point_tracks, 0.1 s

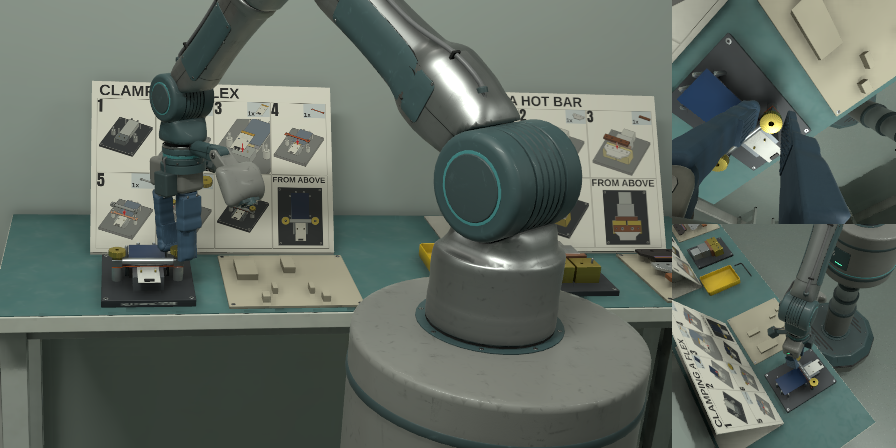R -239 44 1754, -2 96 28, 71 21 -67, 31. Camera 727, 7 -94 -34
0: (182.5, 177.0, 1.720)
1: (174.1, 247.0, 1.771)
2: (194.2, 254.5, 1.737)

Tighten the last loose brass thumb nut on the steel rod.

0: (182.2, 177.1, 1.721)
1: (171.4, 248.6, 1.766)
2: (201.9, 250.8, 1.755)
